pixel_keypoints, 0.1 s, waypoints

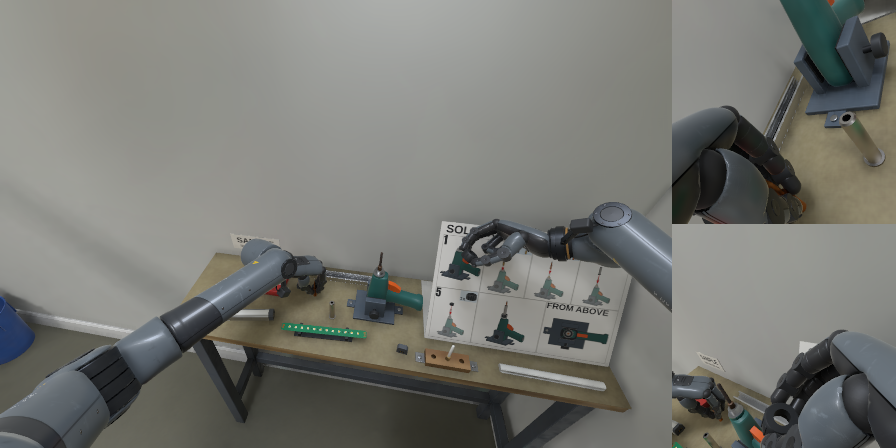R 286 64 626, -80 55 25, -19 -62 76, 23, tips 17 28 123, 25 67 124, 6 66 124, -14 43 56. L -61 182 834, 6 74 67, -82 42 -39, 0, tips 17 -39 123, 24 -56 125, 6 -54 124, -13 -42 57. Base. Camera 708, 0 -78 -63

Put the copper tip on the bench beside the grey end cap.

R688497501638551509630537492t501515496i499493498m500491497r500500500 L472557505t502490496i500505498m500504498r500501501 B500500500
